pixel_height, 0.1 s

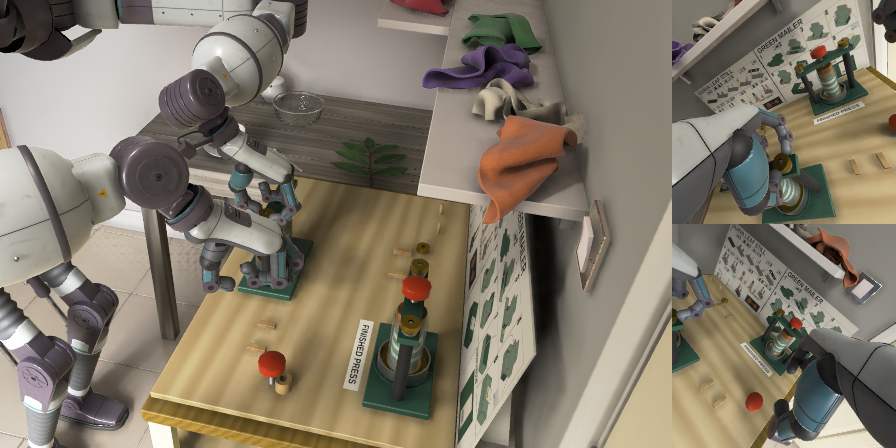R -89 610 672, 2 100 1, 99 -2 13, 29, tips 24 24 134, 25 92 135, 8 54 93. L -92 653 920, 2 100 1, -100 2 -5, 4, tips 9 -40 133, 40 -73 135, 9 -55 87. Base. Camera 841, 3 58 81, 100 -6 0

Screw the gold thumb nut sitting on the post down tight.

R252289231t500500500i500500500m500500500 L266216187500500500505t500504500i500495500m500500499 B500500500
